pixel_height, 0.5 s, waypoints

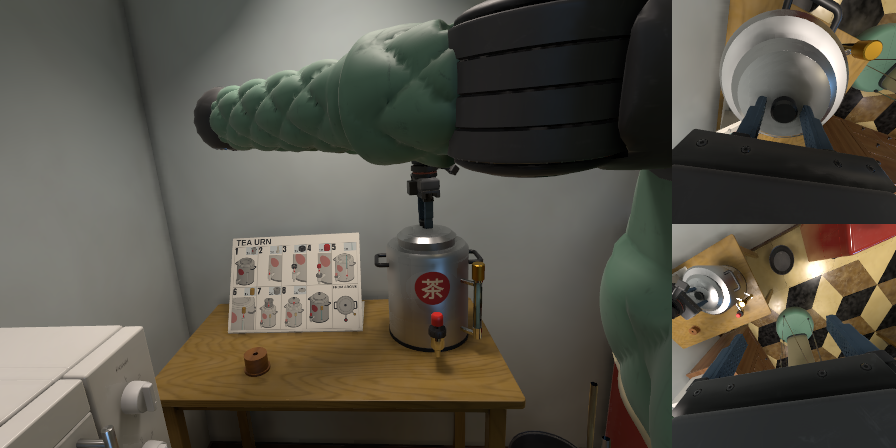R 552 -109 834, 0 100 0, 97 0 -26, 110. L 222 264 973, 0 100 0, 4 0 -100, 47. Base. Camera 595, -2 25 97, 100 8 0

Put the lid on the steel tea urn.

R597050704 L425217341500500500523 B500500500
